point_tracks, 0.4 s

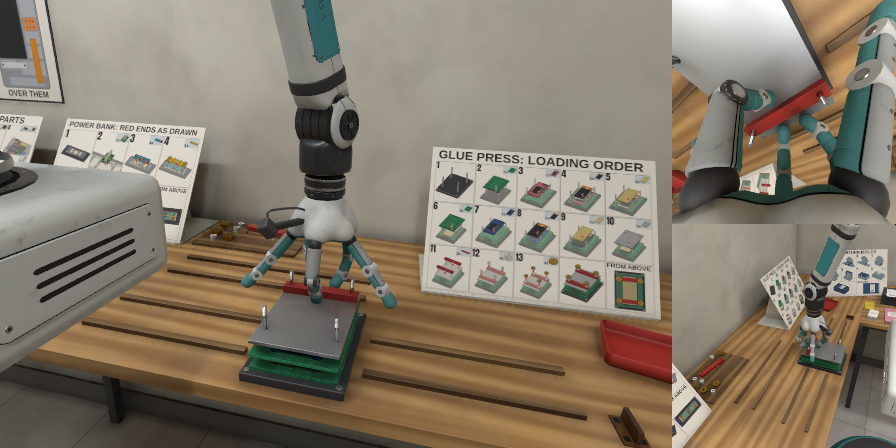R -23 99 607, -4 95 32, 22 -31 93, 40, tips 0 -28 145, 109 -35 133, 17 23 145, -16 22 145, -110 -36 132. Base. Camera 361, 4 -95 -32
0: (323.0, 213.3, 0.568)
1: (315.5, 294.9, 0.579)
2: (325.0, 277.6, 0.634)
3: (0.000, -0.028, 0.145)
4: (0.109, -0.035, 0.133)
5: (0.017, 0.023, 0.145)
6: (-0.016, 0.022, 0.145)
7: (-0.110, -0.036, 0.132)
base: (0.000, 0.000, 0.000)

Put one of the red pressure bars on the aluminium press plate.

0: (323.1, 213.4, 0.568)
1: (317.1, 292.3, 0.587)
2: (323.9, 279.9, 0.626)
3: (0.000, -0.023, 0.144)
4: (0.107, -0.035, 0.134)
5: (0.013, 0.018, 0.144)
6: (-0.013, 0.018, 0.144)
7: (-0.107, -0.035, 0.134)
